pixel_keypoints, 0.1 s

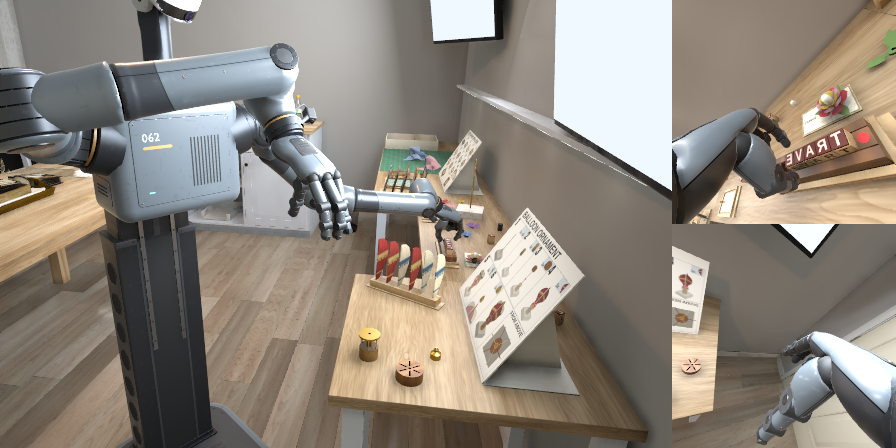R -32 -9 760, -2 94 34, 69 26 -67, 96, tips 17 -13 122, 29 106 123, 6 107 125, -18 107 121. L 386 44 1595, 3 79 61, -97 17 -17, 23, tips 17 -19 123, 26 -73 125, 6 -43 74, -13 -40 66. Base. Camera 632, 2 -94 -34

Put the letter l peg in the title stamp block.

R480382500 L615466495606509496615507495t500500500i500500500m500500500r500500500 B500500500
